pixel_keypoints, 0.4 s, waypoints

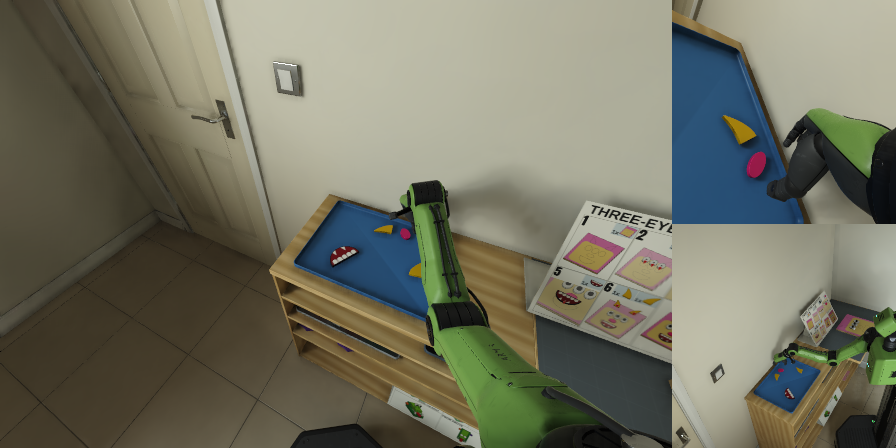R 236 -8 802, 28 65 71, -12 -71 70, 38, tips 15 10 124, 15 84 125, 6 43 74, -10 40 66. Base. Head -7 46. Camera 638, 0 -70 -72

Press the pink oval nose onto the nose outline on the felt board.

R569455505576508502570485509t500500500i500500500m500500500r500500500 B500500500
